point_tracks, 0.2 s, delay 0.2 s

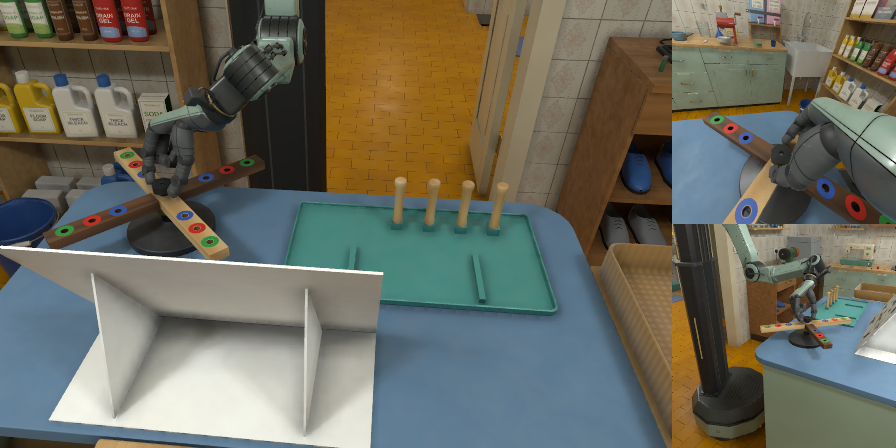R -312 -76 953, -29 92 24, -79 -38 48, 26, tips 19 25 148, 19 88 150, 8 52 87, -13 48 79. Camera 1480, 0 -79 -61
0: (176.0, 115.3, 0.923)
1: (169.4, 184.8, 0.942)
2: (153.3, 176.2, 0.964)
3: (0.019, 0.025, 0.148)
4: (0.019, 0.088, 0.150)
5: (0.008, 0.052, 0.087)
6: (-0.013, 0.048, 0.079)

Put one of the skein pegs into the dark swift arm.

0: (177.7, 103.1, 0.909)
1: (172.0, 174.0, 0.928)
2: (155.3, 165.8, 0.949)
5: (0.008, 0.053, 0.089)
